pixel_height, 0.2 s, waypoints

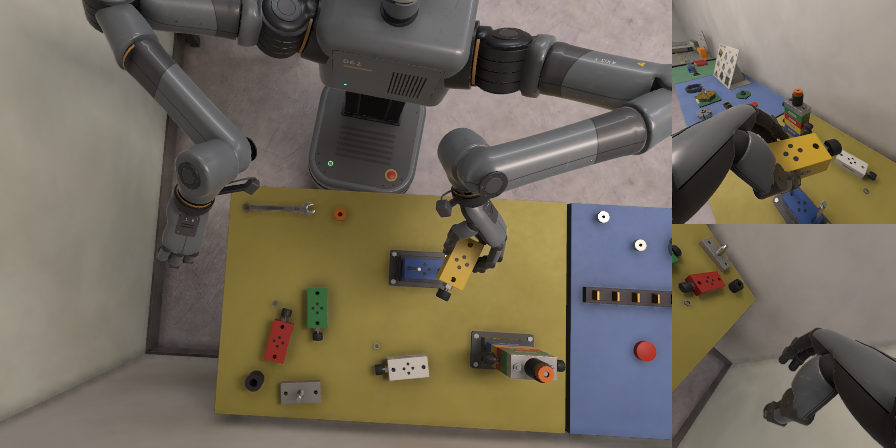R -293 852 59, -46 88 9, -17 1 -98, 60, tips 17 9 124, 27 85 125, 6 85 125, -16 85 121. L 240 844 16, -26 82 -50, -89 -1 45, 42, tips 17 -18 123, 26 -77 125, 6 -77 124, -14 -43 56. Base. Camera 1126, 0 100 9, 100 0 0

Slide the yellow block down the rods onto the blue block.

R182233274500500500499t500500500i500500500m500500500r500500500 L461255283500500500485t506461486i498521495m500520493r500500500 B500500498
